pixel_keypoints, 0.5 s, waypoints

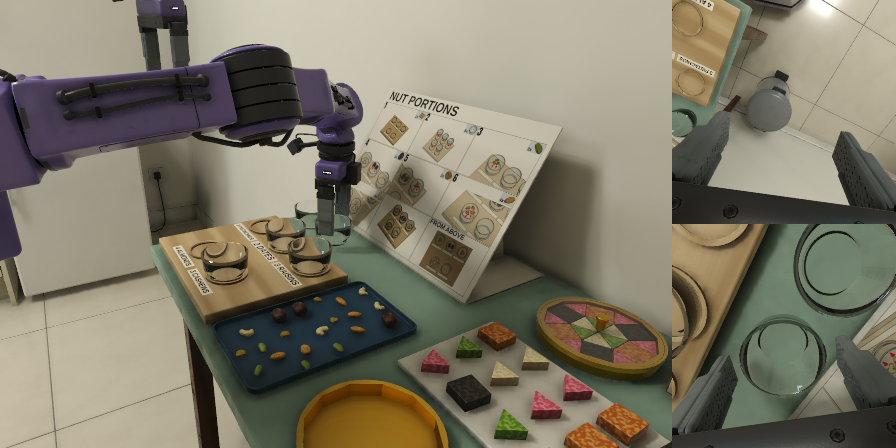R -3 -10 927, -2 91 40, 31 -38 87, 90. L -326 -300 925, -3 91 41, -73 -29 61, 94. Base. Camera 413, 3 -91 -41

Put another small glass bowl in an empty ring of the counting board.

R499409504488515505506483504 L324165499 B500500500
